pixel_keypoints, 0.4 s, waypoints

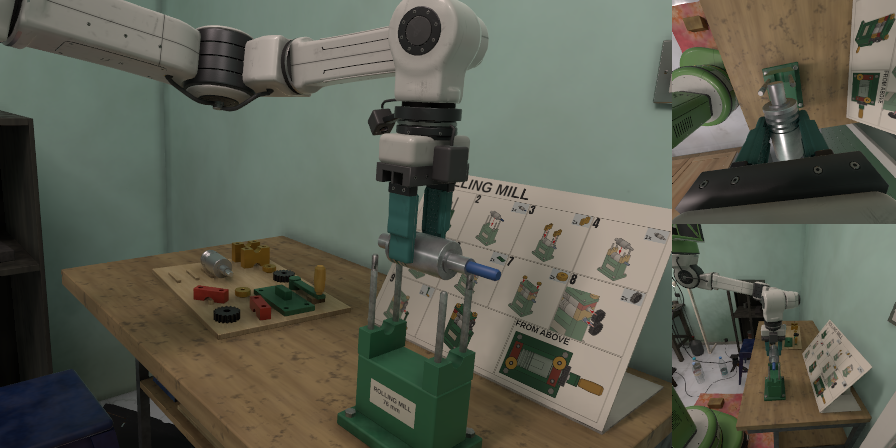R 90 25 618, -4 97 22, 77 -11 63, 41. Base. Camera 393, 4 -97 -23

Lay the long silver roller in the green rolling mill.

R585436517570596538583591497 B500500500
